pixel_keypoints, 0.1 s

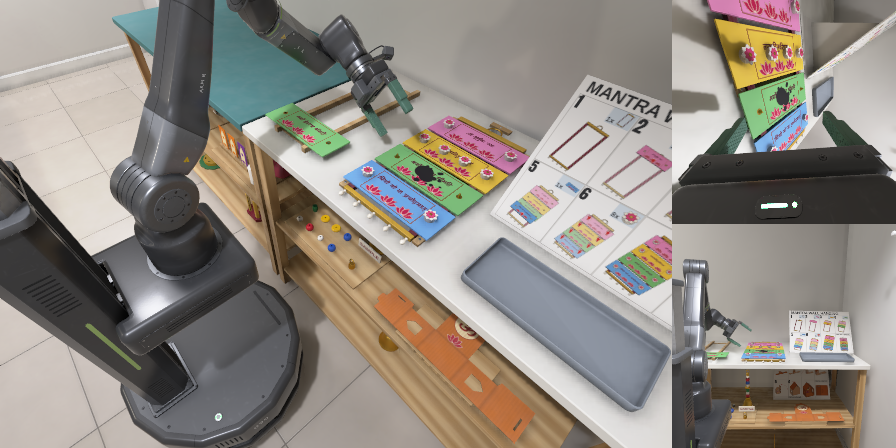R 134 -243 813, 54 84 3, 33 -18 -93, 110. Base. Camera 551, 1 -66 -75

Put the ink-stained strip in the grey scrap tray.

R525282510541365502567323506 B500500500
